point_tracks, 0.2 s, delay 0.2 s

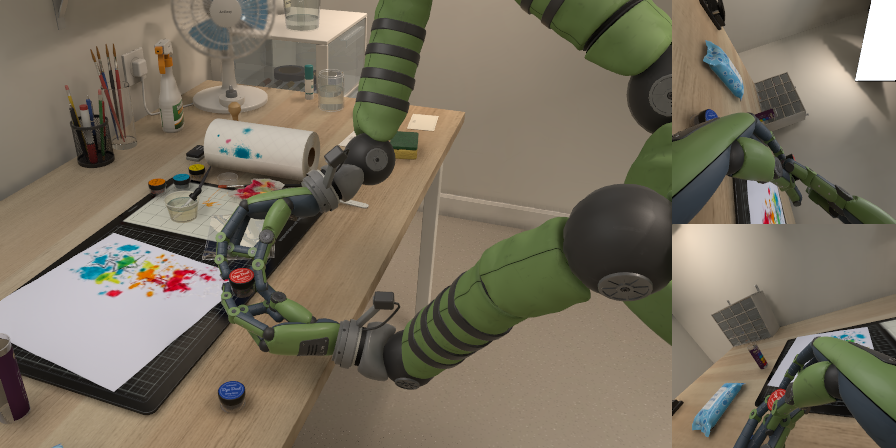R -125 69 918, -32 87 -37, -94 -23 26, 24, tips 16 11 146, 15 66 144, 7 35 79. L -127 82 931, -68 -57 46, 71 -38 59, 19, tips 16 -17 147, 15 -64 144, 6 -37 67. Camera 646, 1 -87 -50
0: (274.2, 198.3, 0.963)
1: (258.2, 277.5, 0.913)
2: (229.0, 269.5, 0.924)
3: (0.016, 0.011, 0.146)
4: (0.015, 0.066, 0.144)
5: (0.007, 0.035, 0.079)
10: (300.2, 338.0, 0.875)
11: (254.4, 276.2, 0.942)
12: (232.3, 288.1, 0.920)
13: (0.016, -0.017, 0.147)
14: (0.015, -0.064, 0.144)
15: (0.006, -0.037, 0.067)

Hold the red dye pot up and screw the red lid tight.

0: (286.7, 202.3, 0.953)
1: (251.6, 277.9, 0.911)
2: (235.5, 270.6, 0.923)
3: (0.015, 0.016, 0.147)
4: (0.015, 0.061, 0.143)
5: (0.007, 0.034, 0.080)
10: (299.9, 337.9, 0.875)
11: (249.9, 278.3, 0.938)
12: (236.3, 285.7, 0.924)
13: (0.016, -0.025, 0.147)
14: (0.016, -0.052, 0.141)
15: (0.006, -0.036, 0.066)
